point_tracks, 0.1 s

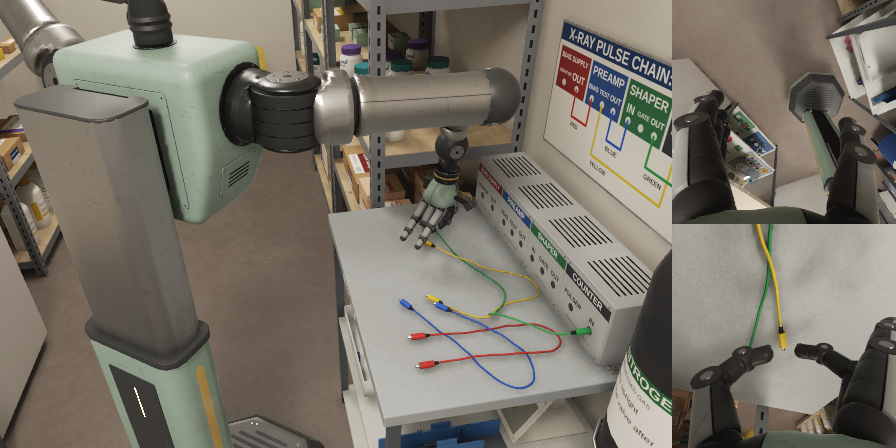R 253 17 1374, -6 84 54, -73 33 -60, 22, tips 0 -21 129, 23 100 131, 0 19 131, -23 100 131. L -444 -290 1409, 4 84 53, 88 22 -42, 126, tips 0 76 145, 23 -74 147, 0 -74 147, -23 -74 147. Camera 819, -4 -84 -54
0: (442.7, 188.0, 1.310)
1: (439.9, 226.9, 1.387)
2: (429.7, 232.4, 1.362)
3: (0.000, -0.021, 0.129)
4: (0.023, 0.100, 0.131)
5: (0.000, 0.019, 0.131)
6: (-0.023, 0.100, 0.131)
10: (153.5, 64.8, 1.345)
11: (185.3, 114.9, 1.379)
12: (143.1, 107.3, 1.440)
13: (0.000, 0.076, 0.145)
14: (0.023, -0.074, 0.147)
15: (0.000, -0.074, 0.147)
16: (-0.023, -0.074, 0.147)

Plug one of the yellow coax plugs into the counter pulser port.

0: (442.2, 193.2, 1.318)
1: (439.4, 231.5, 1.395)
2: (429.2, 237.2, 1.370)
3: (0.000, -0.020, 0.129)
4: (0.023, 0.103, 0.129)
5: (0.000, 0.019, 0.130)
6: (-0.023, 0.103, 0.129)
10: (153.4, 64.8, 1.345)
11: (185.2, 114.8, 1.379)
12: (143.1, 107.3, 1.440)
